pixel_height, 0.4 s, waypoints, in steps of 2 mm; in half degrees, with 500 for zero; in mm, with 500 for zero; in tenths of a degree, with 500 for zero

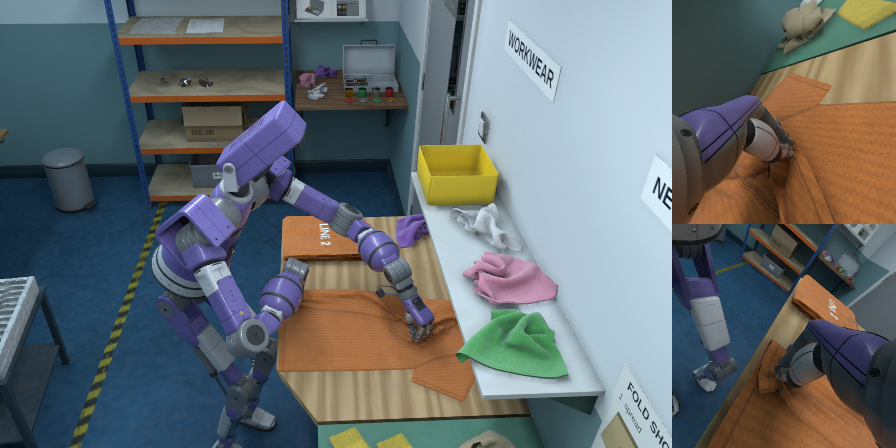R -137 1333 1532, 0 100 0, -5 0 100, 0, tips 14 40 124, 21 48 125, 3 47 125, -13 47 122. L 263 1327 1336, 2 100 -1, -70 2 71, 0, tips 16 -38 125, 22 -52 126, 4 -45 124, -13 -47 122. Base. Camera 2141, 0 56 83, 100 -1 0

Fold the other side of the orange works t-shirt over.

R292290412t506540476i497475486m502488493r500500500 L419325423495494496500t505457475i496528485m501510493r500500500 B500500500
